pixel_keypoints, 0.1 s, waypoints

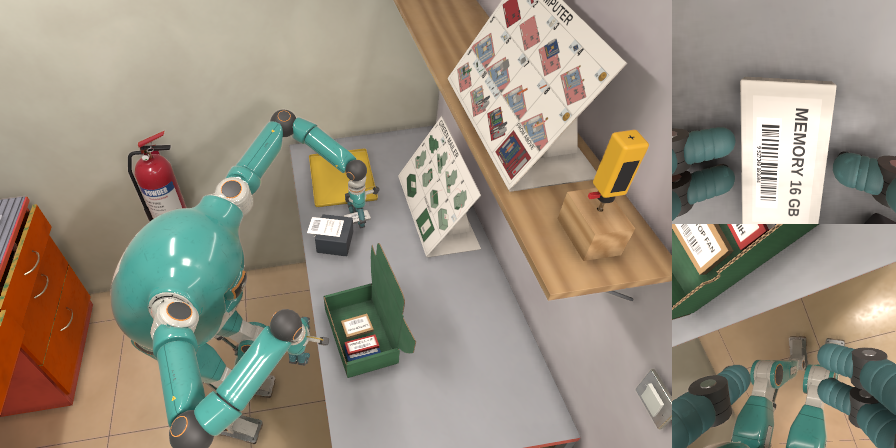R -84 319 1403, 12 39 91, -17 92 -37, 39, tips 0 -29 145, 12 28 146, -12 28 147. L 79 -22 1936, 5 67 74, 28 71 -65, 52, tips 0 35 132, 12 -34 134, -12 -35 134. Base. Camera 1404, -5 -68 -73

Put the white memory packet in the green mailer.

R459664501471659502465696499t500499500i500500500m500500500 L520457502522500504517482500t500495498i500507497m500508497 B500500500
